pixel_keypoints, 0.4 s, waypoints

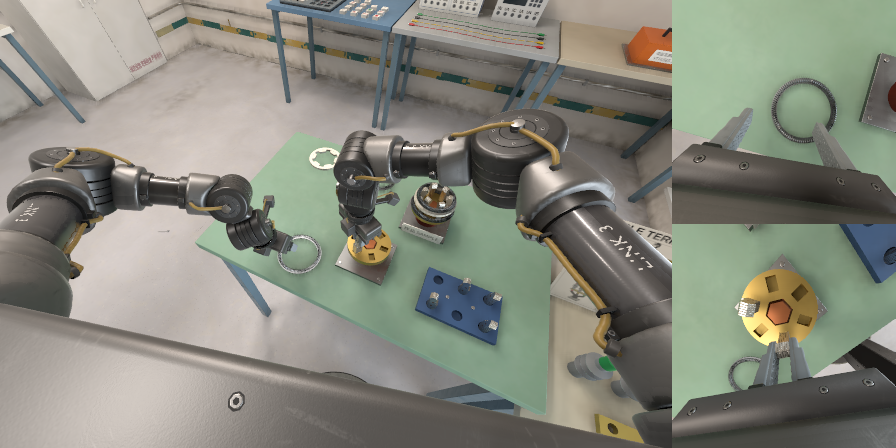R 64 40 727, 8 53 85, 56 68 -48, 15. L -162 51 773, 9 19 98, 93 34 -15, 84. Base. Camera 757, 0 -57 -82

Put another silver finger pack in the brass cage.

R522486512520519505525526515 L428516500 B500500500
